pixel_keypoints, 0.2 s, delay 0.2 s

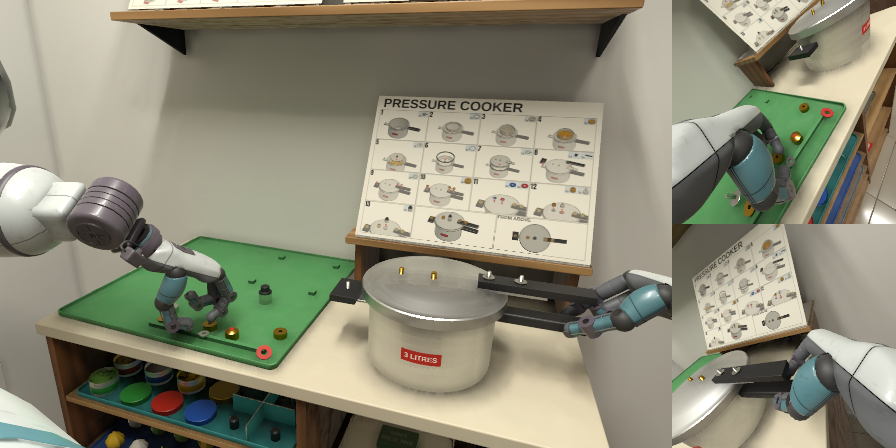R 353 143 671, -79 44 43, 33 -29 90, 10, tips 22 37 153, 23 81 154, 9 55 78. L -240 177 797, -2 95 32, -76 20 -62, 11, tips 24 -36 133, 26 -80 135, 9 -54 93. Base. Camera 455, 1 -95 -32

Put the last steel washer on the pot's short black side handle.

R825597501737647507735637493t503530489i505471489m500500500 L362565503360662504374655500t500500500i500500500m500500500 B500500500
